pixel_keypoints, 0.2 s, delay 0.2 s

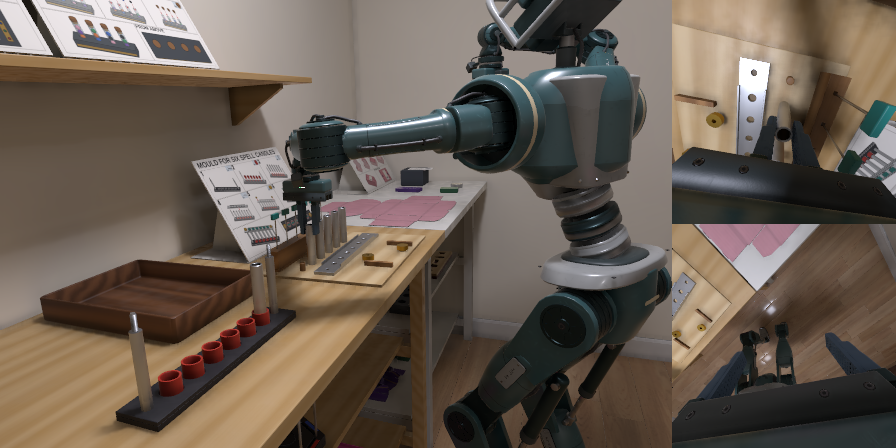R 440 -318 1413, 5 97 23, 80 -18 58, 110. L -63 13 1200, 5 97 22, -91 -5 40, 22. Base. Camera 377, -5 -97 -23

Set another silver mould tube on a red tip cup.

R653268500 L470422497468496495478497499 B500500500
